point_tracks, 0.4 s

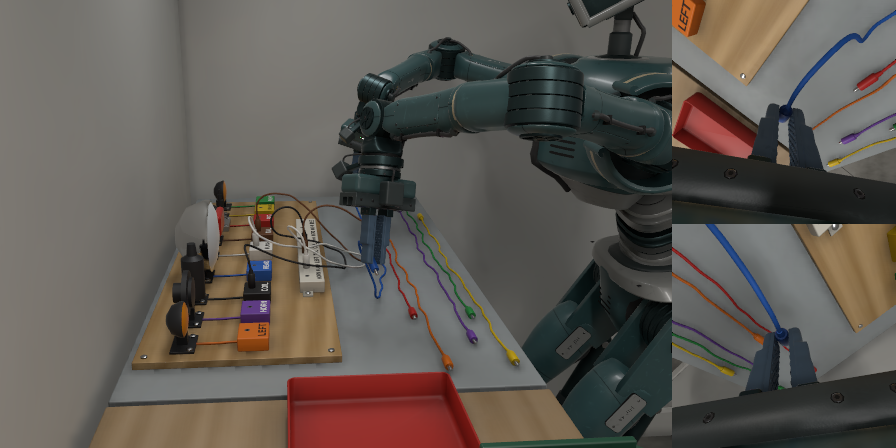R 53 -108 1546, -14 81 57, -91 -33 25, 12. L 58 49 1053, -8 100 -2, 85 8 52, 12. Base. Camera 494, 0 -95 -30
0: (367.4, 127.7, 1.478)
1: (365.0, 177.2, 1.542)
2: (352.1, 172.8, 1.550)
10: (378.8, 177.2, 1.055)
11: (380.8, 255.5, 1.061)
12: (363.9, 254.4, 1.045)
base: (0.000, 0.000, 0.000)

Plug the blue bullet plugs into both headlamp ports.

0: (370.0, 120.2, 1.467)
1: (356.8, 173.9, 1.500)
2: (349.6, 170.3, 1.510)
10: (363.0, 159.7, 1.089)
11: (346.2, 230.3, 1.123)
12: (338.1, 230.2, 1.108)
